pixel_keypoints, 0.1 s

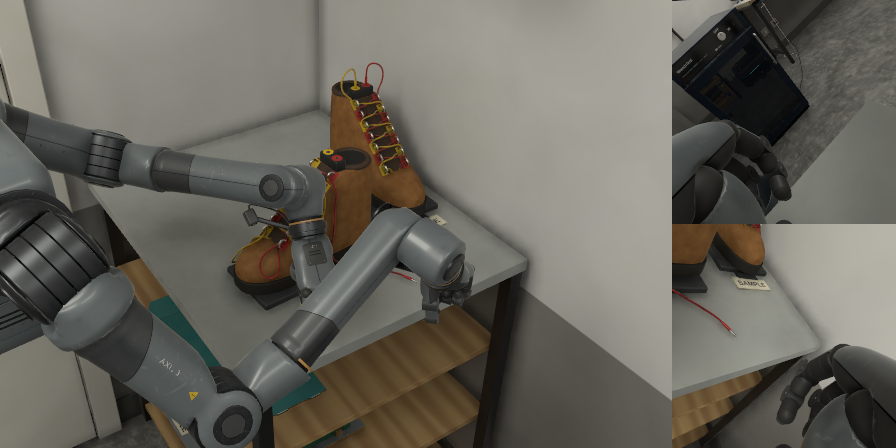R 164 139 1262, 0 81 58, 45 -52 73, 6, tips 17 30 107, 25 62 109, 6 44 75, -13 40 67. L -45 156 1339, -1 82 57, -32 -54 78, 6, tips 17 -31 108, 25 -62 109, 6 -44 74, -13 -41 67. Base. Camera 951, 0 -81 -58

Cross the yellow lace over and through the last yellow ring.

R607539501t500500500i500501499m500500500r500500500 L472566507470639509476656507t500500500i500500500m500500500r500500500 B500500500
